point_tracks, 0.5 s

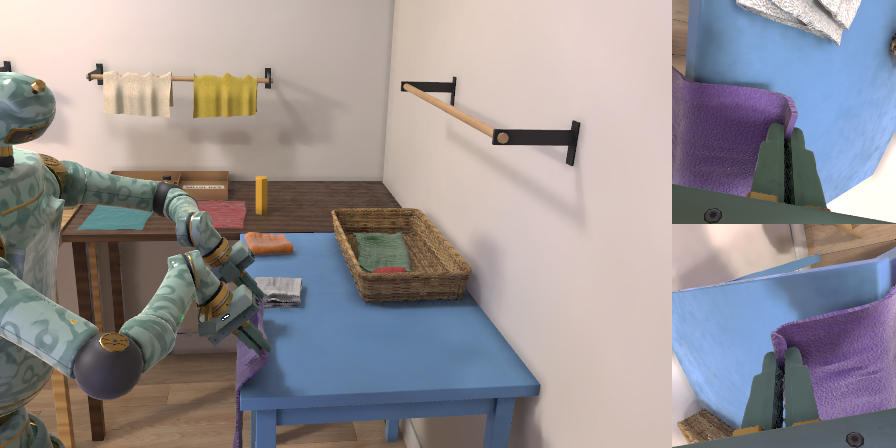R -143 239 1237, 61 71 36, -78 62 10, 4. L -181 162 1462, 60 72 35, 78 -62 -9, 3. Base. Camera 715, 4 -94 -33
0: (219.8, 305.2, 1.195)
1: (266.2, 342.6, 1.236)
2: (256.6, 350.1, 1.239)
10: (221.0, 256.9, 1.420)
11: (259.8, 290.6, 1.461)
12: (252.0, 296.7, 1.463)
base: (0.000, 0.000, 0.000)

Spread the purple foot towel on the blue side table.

0: (220.1, 304.9, 1.193)
1: (265.3, 343.3, 1.236)
2: (257.3, 349.4, 1.238)
10: (220.9, 256.8, 1.419)
11: (259.1, 290.9, 1.460)
12: (252.4, 296.2, 1.462)
